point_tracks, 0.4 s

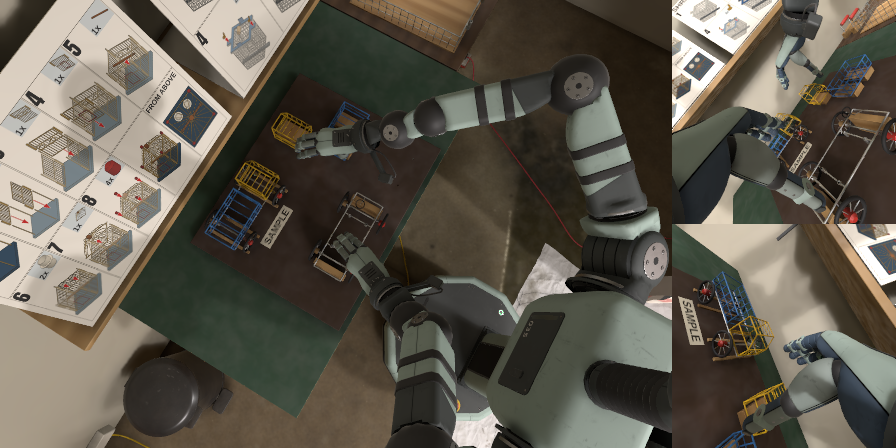R -31 -149 970, -31 8 95, -95 -1 -31, 81, tips 12 -10 103, 18 89 104, 4 90 106, -10 90 102. L 49 63 910, -16 -11 98, 61 77 19, 81, tips 13 11 103, 18 -89 104, 3 -90 105, -11 -90 102. Base. Camera 1099, 0 -18 -98
0: (338.3, 139.6, 0.856)
1: (342.7, 155.3, 0.985)
2: (298.1, 152.6, 0.954)
3: (0.012, -0.010, 0.103)
4: (0.018, 0.089, 0.104)
5: (0.004, 0.090, 0.106)
6: (-0.010, 0.090, 0.102)
10: (373.7, 266.4, 0.793)
11: (373.7, 272.8, 0.920)
12: (344.2, 235.2, 0.901)
13: (0.013, 0.011, 0.103)
14: (0.018, -0.089, 0.104)
15: (0.003, -0.090, 0.105)
16: (-0.011, -0.090, 0.102)
base: (0.000, 0.000, 0.000)

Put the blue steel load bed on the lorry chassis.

0: (351.2, 120.9, 0.892)
1: (355.4, 145.1, 1.018)
2: (313.8, 130.5, 0.995)
3: (0.013, -0.010, 0.103)
5: (0.004, 0.090, 0.105)
6: (-0.010, 0.089, 0.102)
10: (373.6, 266.5, 0.793)
11: (373.6, 272.9, 0.920)
12: (344.1, 235.3, 0.901)
13: (0.013, 0.011, 0.104)
14: (0.017, -0.089, 0.104)
